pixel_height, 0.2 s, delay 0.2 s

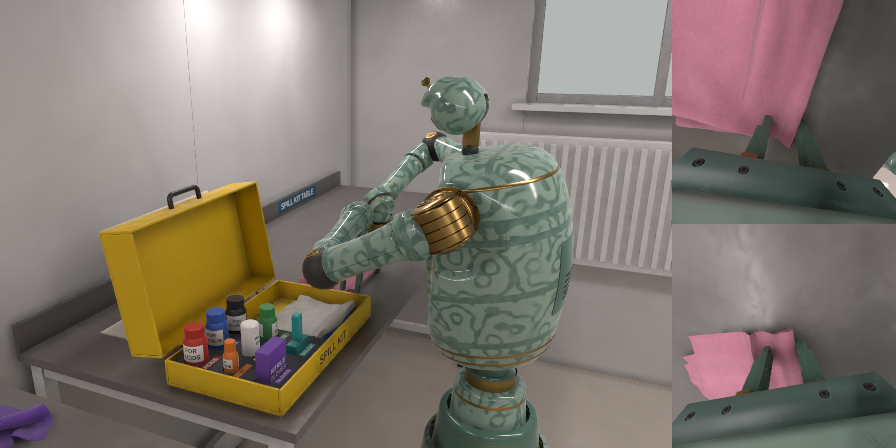R 104 651 1656, -9 99 4, 91 10 -40, 33. L 36 652 1509, -8 100 3, 91 9 -40, 33. Base. Camera 667, 0 30 96, 100 1 0

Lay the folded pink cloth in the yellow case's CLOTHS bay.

R369266015501500502494 L347287012501499502493 B500500500
